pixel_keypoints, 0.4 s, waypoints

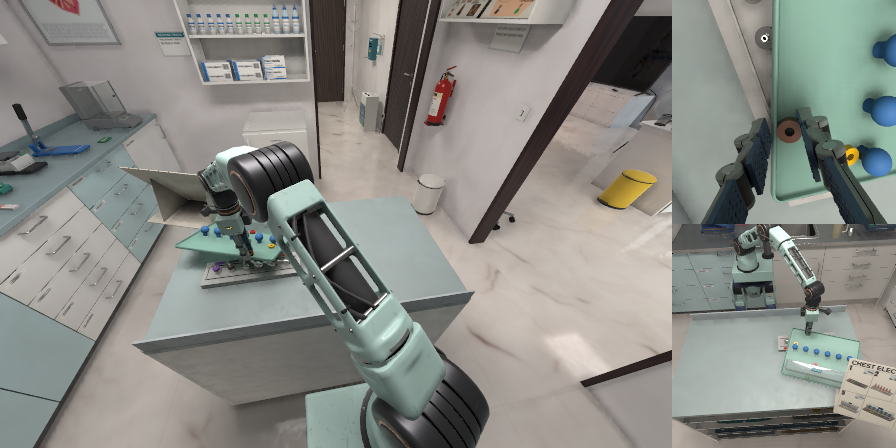R -305 92 769, 1 74 67, -12 -67 74, 28. Base. Camera 1572, 0 -73 -68

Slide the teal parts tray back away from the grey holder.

R397501502407546509409534497
